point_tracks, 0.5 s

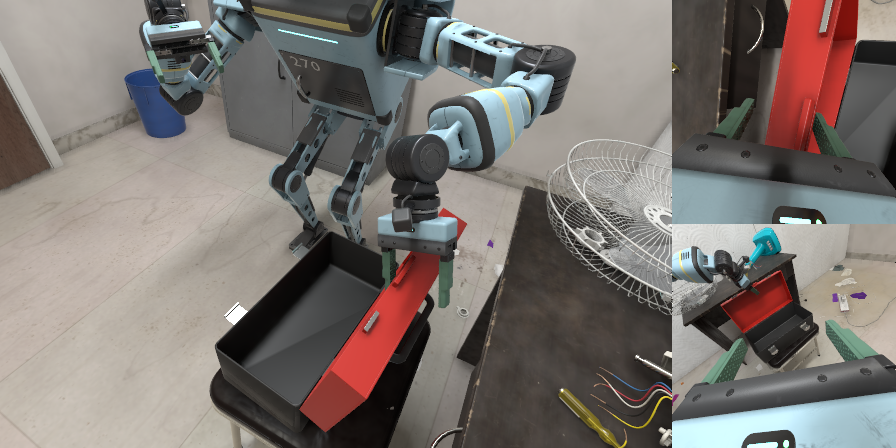R -302 -319 755, 43 83 -35, -88 32 -35, 110. L 127 108 574, 4 98 19, -79 -9 61, 80. Camera 1166, 6 -75 -66
0: (173.7, 32.0, 0.796)
1: (220.9, 64.4, 0.778)
2: (157.0, 75.0, 0.732)
10: (415.3, 216.8, 0.551)
11: (387.3, 285.3, 0.604)
12: (445.9, 298.3, 0.543)

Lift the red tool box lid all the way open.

0: (173.7, 32.0, 0.797)
1: (220.9, 64.4, 0.778)
2: (157.0, 75.0, 0.732)
10: (414.6, 163.3, 0.545)
11: (381.6, 238.9, 0.597)
12: (453.7, 245.3, 0.524)
